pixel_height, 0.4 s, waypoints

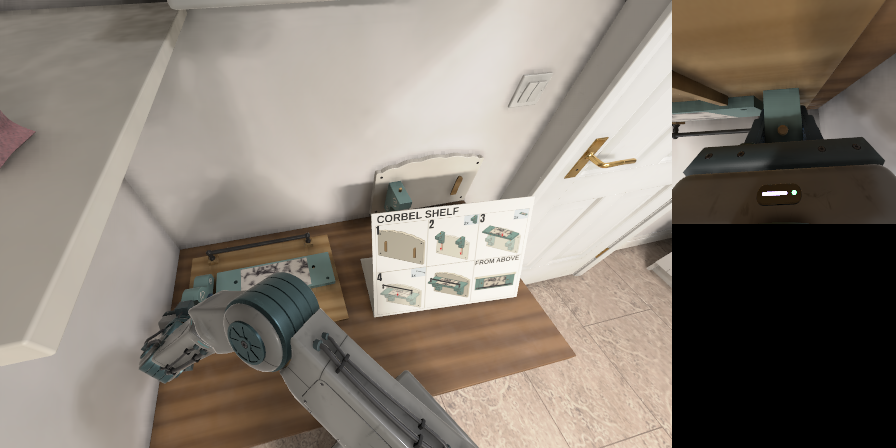R -371 724 326, -15 58 80, -98 1 -19, 40. Base. Head 50 50. Camera 761, 0 77 64, 100 0 0

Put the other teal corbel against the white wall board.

R198297050500500500490 B500500500
